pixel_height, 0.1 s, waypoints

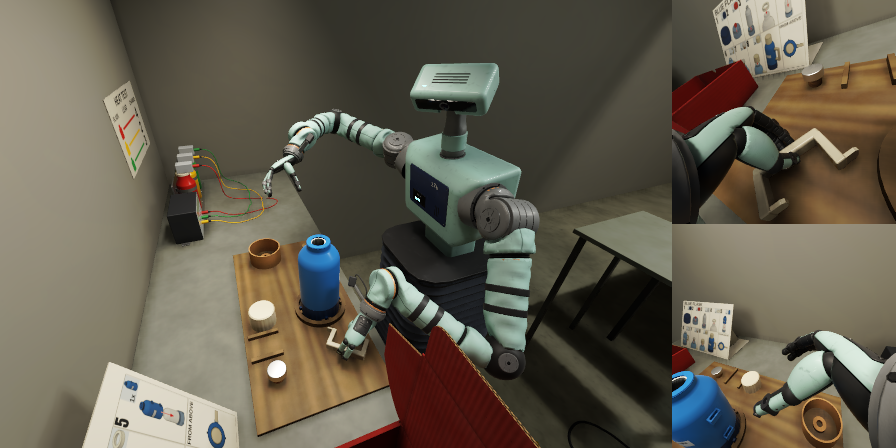R -148 399 800, 25 67 -70, -94 -1 -34, 73, tips 12 -4 105, 18 82 105, 4 82 105. L 25 678 473, -31 94 13, 38 0 92, 10, tips 13 -28 105, 18 -50 105, 3 -50 106. Base. Camera 707, 0 54 84, 100 -1 0

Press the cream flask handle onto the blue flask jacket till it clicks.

R283189308501501500501t500499500m500501500 L343347029500500500490t500498500i500501500m500501500 B500500500
